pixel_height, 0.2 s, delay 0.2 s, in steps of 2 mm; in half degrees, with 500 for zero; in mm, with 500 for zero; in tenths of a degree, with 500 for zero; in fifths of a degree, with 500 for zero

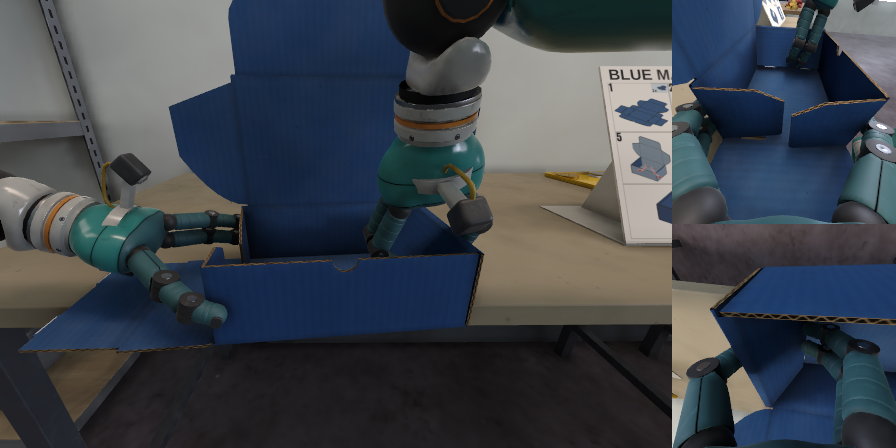R 96 153 269, 14 95 29, -98 17 -9, 42, tips 0 -32 145, 12 28 146, -12 27 146. L -106 153 267, 94 32 11, 12 0 -99, 126, tips 0 87 137, 12 -81 141, -12 -80 141. Base. Head 0 22. Camera 972, 0 37 93, 100 0 0

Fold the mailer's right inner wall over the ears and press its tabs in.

R422262409500499499479t500513498i500492499m500493499 L240262409500501500500t500486507i500516506m500519507 B500500500
